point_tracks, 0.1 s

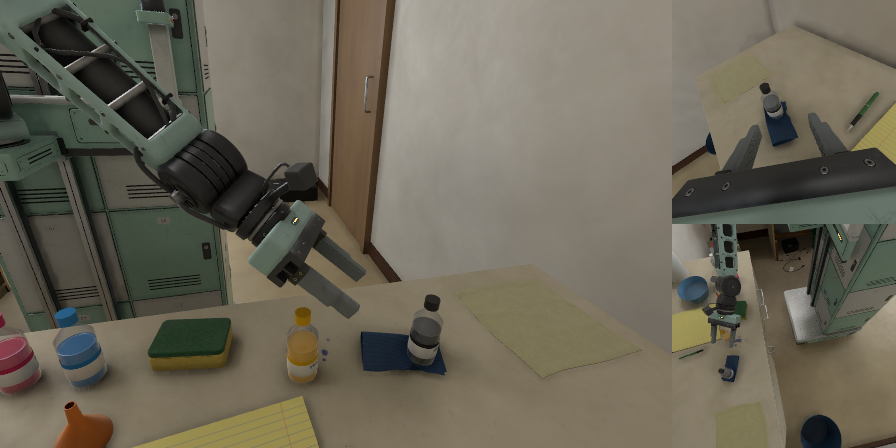R 19 79 411, 77 63 13, -18 40 -90, 66. Camera 1166, 5 -91 -42
0: (274.1, 226.5, 0.395)
1: (354.3, 268.2, 0.449)
2: (345.0, 308.0, 0.372)

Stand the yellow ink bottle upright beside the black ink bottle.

0: (226.3, 230.0, 0.384)
1: (314.4, 272.2, 0.438)
2: (296.3, 314.5, 0.362)
